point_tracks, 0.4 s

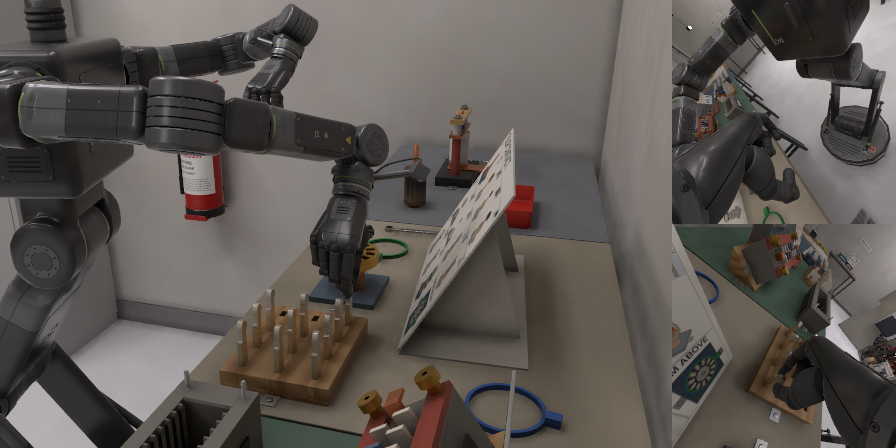R 20 97 982, 1 93 36, -32 34 -88, 4, tips 15 33 124, 17 60 125, 7 44 72, -10 40 63, -21 39 57. L -150 -205 1329, 1 94 35, 55 -30 78, 30, tips 16 -16 107, 16 -78 108, 6 -43 74, -10 -40 66, -21 -39 59. Base. Camera 1430, -1 -93 -36
0: (348.2, 212.9, 0.939)
1: (350.4, 282.6, 0.992)
2: (345.8, 289.2, 0.971)
3: (0.015, 0.033, 0.124)
4: (0.017, 0.060, 0.125)
5: (0.007, 0.044, 0.072)
6: (-0.010, 0.040, 0.063)
7: (-0.021, 0.039, 0.057)
10: (260.0, 66.4, 1.287)
11: (270.6, 122.9, 1.348)
12: (255.5, 127.2, 1.310)
13: (0.016, -0.016, 0.107)
14: (0.016, -0.078, 0.108)
15: (0.006, -0.043, 0.074)
16: (-0.010, -0.040, 0.066)
17: (-0.021, -0.039, 0.059)
base: (0.000, 0.000, 0.000)

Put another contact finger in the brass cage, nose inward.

0: (347.8, 184.1, 0.927)
1: (349.9, 256.8, 0.978)
2: (347.2, 262.0, 0.960)
3: (0.017, 0.048, 0.118)
4: (0.019, 0.044, 0.119)
5: (0.007, 0.044, 0.067)
6: (-0.009, 0.040, 0.059)
7: (-0.021, 0.039, 0.054)
10: (260.0, 66.5, 1.286)
11: (270.7, 122.9, 1.348)
12: (255.5, 127.3, 1.310)
15: (0.006, -0.043, 0.073)
17: (-0.021, -0.039, 0.060)
